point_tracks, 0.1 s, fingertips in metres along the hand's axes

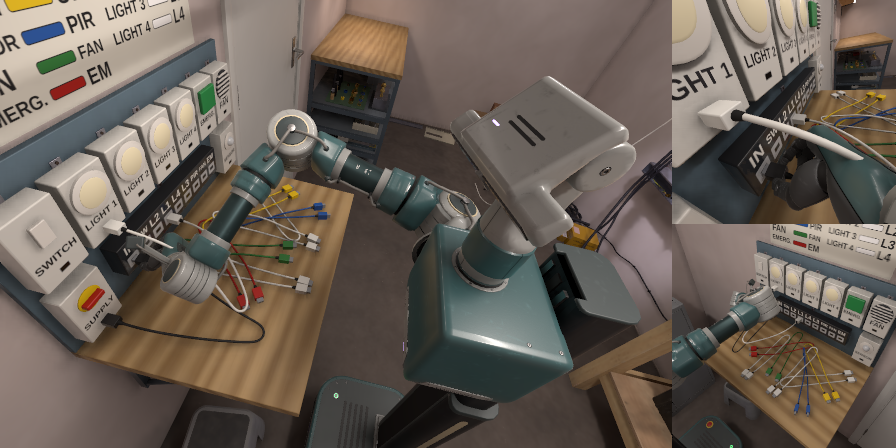R -420 79 706, -83 34 44, 8 -71 70, 8, tips 14 32 124, 16 63 125, 6 45 63, -10 43 56, -22 42 51. Base. Camera 738, 15 -69 -71
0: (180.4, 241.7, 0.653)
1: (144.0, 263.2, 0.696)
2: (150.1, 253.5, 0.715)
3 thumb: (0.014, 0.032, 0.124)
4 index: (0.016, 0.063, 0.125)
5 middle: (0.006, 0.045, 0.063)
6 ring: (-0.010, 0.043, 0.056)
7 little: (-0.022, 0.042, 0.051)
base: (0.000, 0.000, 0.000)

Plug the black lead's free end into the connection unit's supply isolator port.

0: (176.7, 242.0, 0.652)
1: (141.2, 262.3, 0.697)
2: (145.7, 255.1, 0.711)
3 thumb: (0.020, 0.066, 0.108)
4 index: (0.022, 0.029, 0.108)
